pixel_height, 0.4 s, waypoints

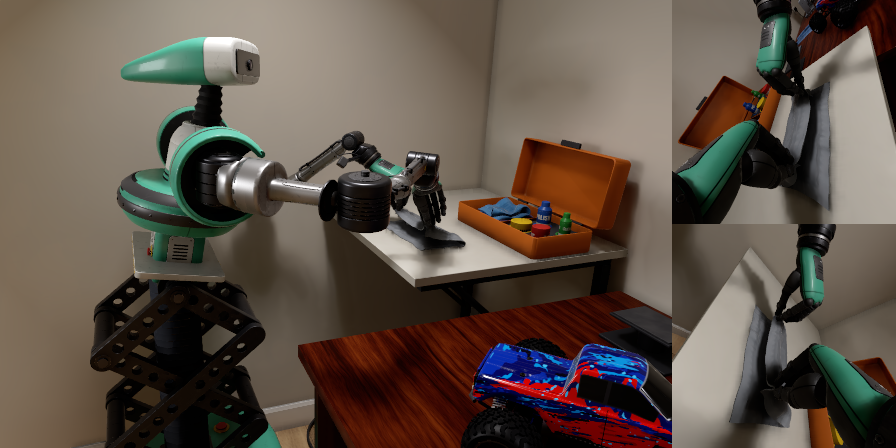R 241 434 1374, 30 95 11, -1 -11 99, 0, tips 15 40 126, 21 53 126, 3 49 126, -12 47 122, -28 49 109. L 179 434 1523, 26 96 9, -81 17 56, 0, tips 15 -38 125, 21 -52 126, 4 -49 127, -13 -47 121, -27 -49 109. Base. Camera 498, 0 31 95, 100 -1 0

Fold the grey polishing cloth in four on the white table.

R424225052497496502501t501515495i499492497m501496498r500500500l500500500 L393209053500503503500t501487496i499508497m501506497r500499500l499501500 B500500500
